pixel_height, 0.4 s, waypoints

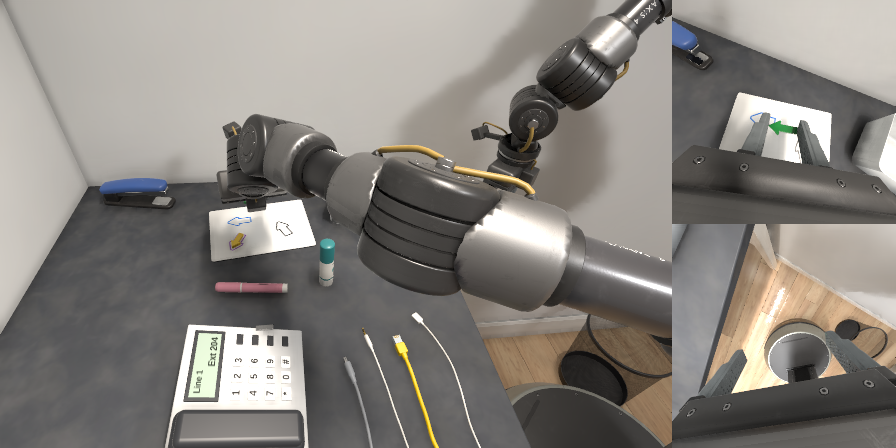R 337 484 607, 0 100 0, 68 0 73, 110. L -141 466 606, -17 75 64, 96 -1 27, 39. Camera 545, 3 66 75, 100 -4 0

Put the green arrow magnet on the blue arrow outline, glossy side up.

R493209061 L237207039500500500491
